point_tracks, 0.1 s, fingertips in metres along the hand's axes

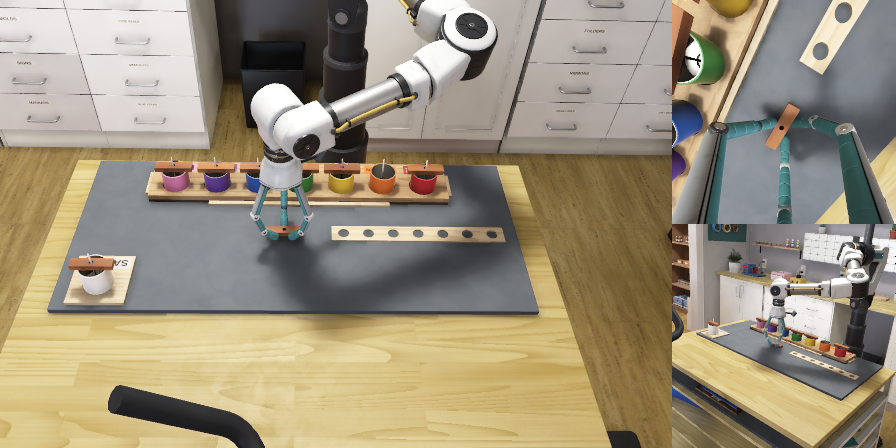R -105 14 1263, -3 69 72, 1 72 -69, 24, tips 0 -19 199, 15 10 199, -15 10 199. Base. Camera 1818, 3 -69 -72
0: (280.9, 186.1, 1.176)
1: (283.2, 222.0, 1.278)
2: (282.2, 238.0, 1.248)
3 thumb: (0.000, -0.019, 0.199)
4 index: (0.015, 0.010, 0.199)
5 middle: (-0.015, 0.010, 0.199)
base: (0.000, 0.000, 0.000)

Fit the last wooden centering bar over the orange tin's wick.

0: (281.6, 173.2, 1.154)
1: (283.7, 213.3, 1.251)
2: (283.0, 224.0, 1.231)
3 thumb: (0.000, -0.012, 0.197)
4 index: (0.010, 0.005, 0.197)
5 middle: (-0.010, 0.006, 0.197)
